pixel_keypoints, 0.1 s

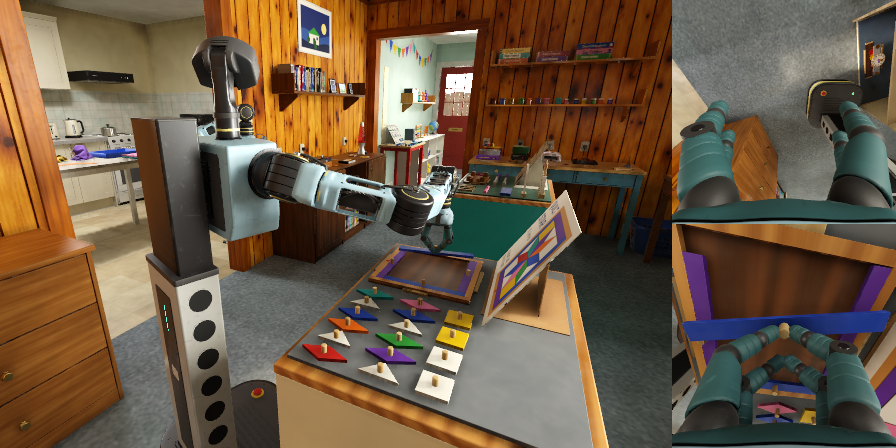R 309 74 1116, -2 95 31, 95 11 -29, 7, tips 19 -11 130, 19 12 130, -19 6 129, -19 -6 129. L -361 -232 1491, 0 95 31, 68 23 -70, 112, tips 19 66 131, 19 -66 131, -19 -66 131, -19 66 131. Base. Camera 504, 0 -95 -31

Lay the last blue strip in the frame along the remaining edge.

R599476548592527547598529547t500507497i500489495m500493497r500507497 L411371500421418500405412500 B500500500
